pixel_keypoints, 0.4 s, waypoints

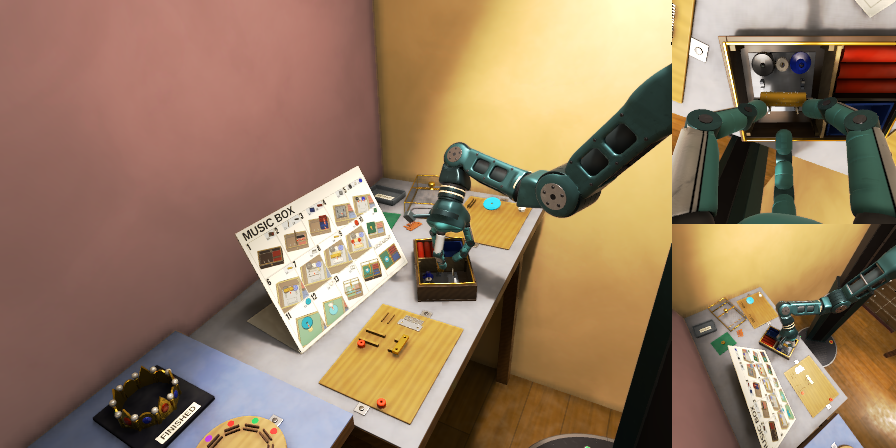R 276 82 1145, 11 87 49, 58 -45 68, 35, tips 0 -29 153, 26 15 153, -16 9 149. Base. Camera 734, -10 -87 -48

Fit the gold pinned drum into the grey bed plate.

R611488503606558506614546498t500506498i491495497m497501501 B500500500
